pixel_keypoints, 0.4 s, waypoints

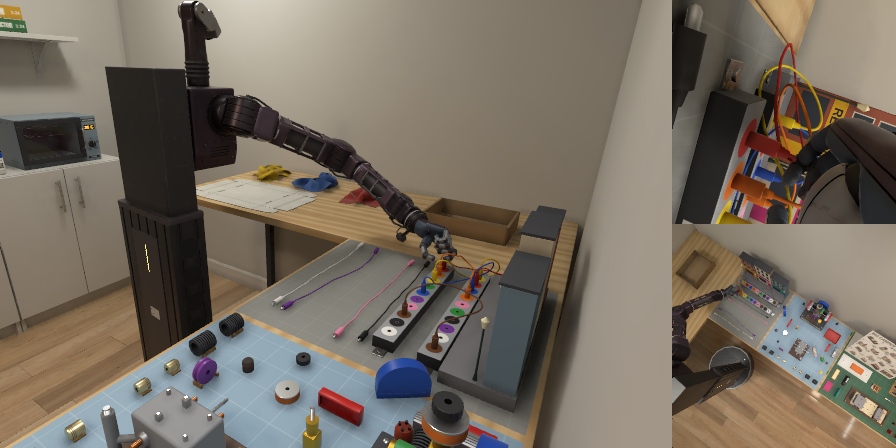R 255 91 1007, -11 72 -68, 99 4 -12, 8, tips 14 25 90, 15 55 91, 5 36 62, -8 34 52, -18 33 47. Base. Camera 490, 3 -94 -35

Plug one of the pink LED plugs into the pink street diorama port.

R586473521583521523594521523t500500500i500499500m500500501r500500503l500500501 B500500500
